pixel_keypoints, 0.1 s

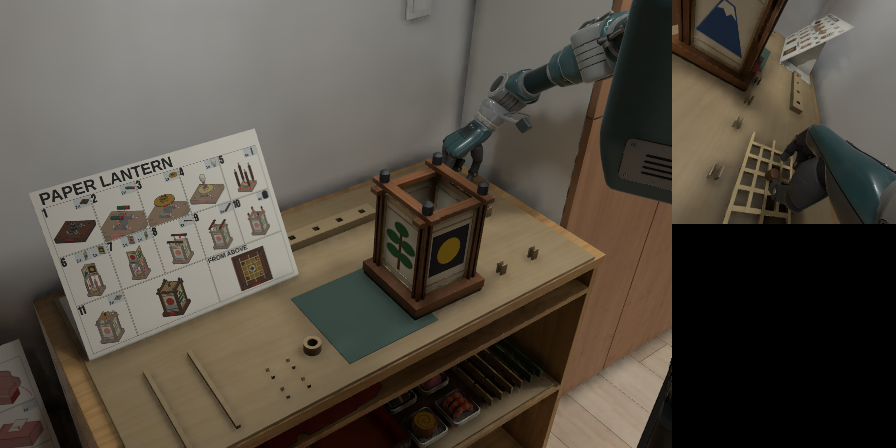R 283 -100 1552, -1 81 58, -95 18 -26, 19, tips 15 24 124, 16 71 125, 6 44 74, -10 40 66, -22 39 59. Base. Camera 881, 0 -82 -58

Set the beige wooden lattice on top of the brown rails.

R628364501628432500615435501t500500500i500500500m500500500r500500500l500500500
